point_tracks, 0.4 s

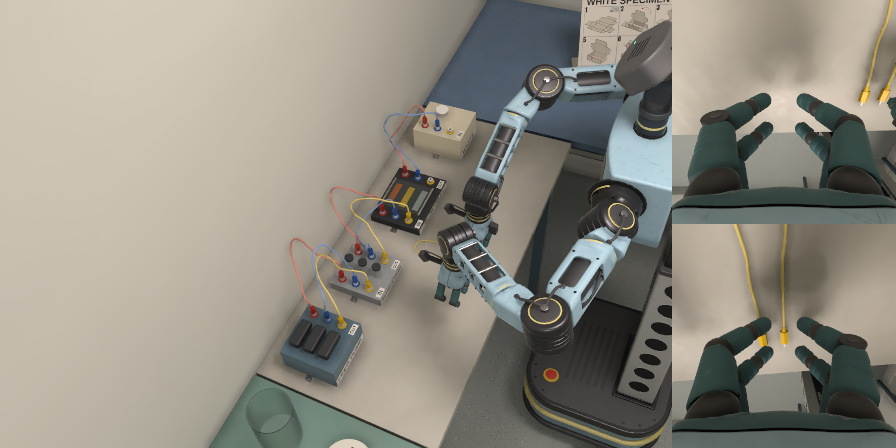R 365 58 1908, 10 60 80, 53 -71 46, 25, tips 19 -21 131, 19 21 131, -19 21 131, -19 -21 131. L 289 170 1785, 10 61 79, 49 -72 50, 25, tips 18 21 131, 19 -21 131, -19 -21 131, -19 21 131. Base. Camera 1615, -13 -62 -77
0: (476.9, 217.6, 1.812)
1: (470.6, 251.6, 1.897)
2: (478.3, 239.1, 1.918)
3: (0.019, -0.021, 0.131)
4: (0.019, 0.021, 0.131)
5: (-0.019, 0.021, 0.131)
6: (-0.019, -0.021, 0.131)
10: (454.3, 264.6, 1.691)
11: (456.5, 285.3, 1.797)
12: (448.8, 299.4, 1.774)
13: (0.018, 0.021, 0.131)
14: (0.019, -0.021, 0.131)
15: (-0.019, -0.021, 0.131)
16: (-0.019, 0.021, 0.131)
base: (0.000, 0.000, 0.000)

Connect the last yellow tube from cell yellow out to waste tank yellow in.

0: (477.2, 219.8, 1.821)
1: (471.5, 252.9, 1.906)
2: (477.8, 242.6, 1.924)
3: (0.019, -0.016, 0.130)
4: (0.019, 0.014, 0.129)
5: (-0.019, 0.013, 0.129)
6: (-0.019, -0.013, 0.129)
10: (454.1, 264.6, 1.691)
11: (456.4, 285.4, 1.797)
12: (448.9, 299.4, 1.774)
